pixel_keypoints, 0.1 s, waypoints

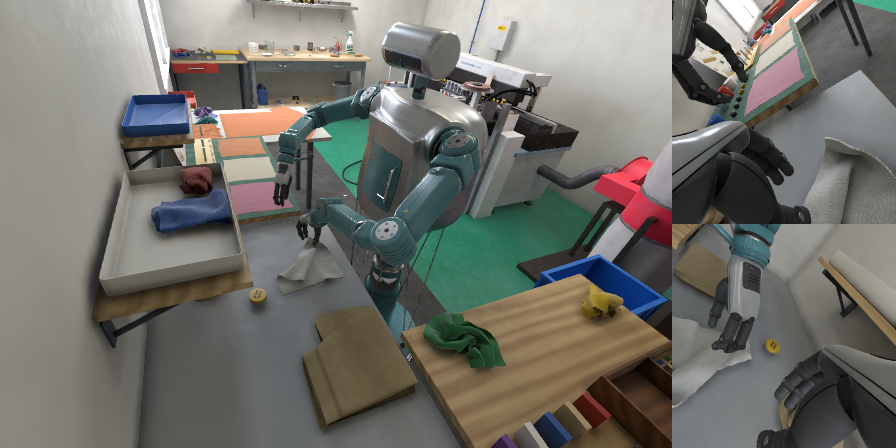R -201 -93 1219, -9 83 54, -22 52 -83, 36, tips 15 21 124, 21 72 125, 4 72 125. L -96 54 1165, -7 80 59, 70 46 -55, 36, tips 15 -21 124, 21 -72 125, 4 -72 125. Base. Camera 860, 7 -80 -59

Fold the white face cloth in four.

R459442494461480491455488500t500500500i500500500m500500500 L466501448470550448460533459t500500500i500500500m500500501 B501501500
